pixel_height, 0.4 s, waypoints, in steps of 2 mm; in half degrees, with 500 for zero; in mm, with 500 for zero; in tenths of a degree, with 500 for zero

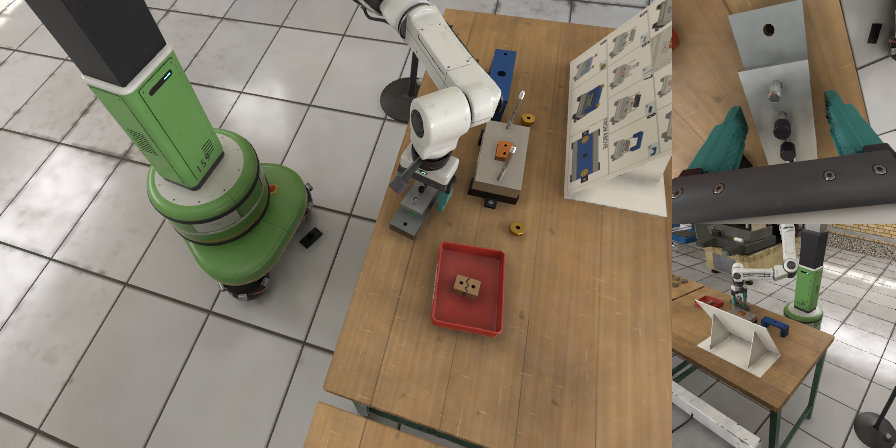R 122 701 450, 0 100 0, -84 0 55, 78. Base. Camera 1561, -7 87 48, 100 8 0

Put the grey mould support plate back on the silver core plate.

R421199419500500500500 B500500500
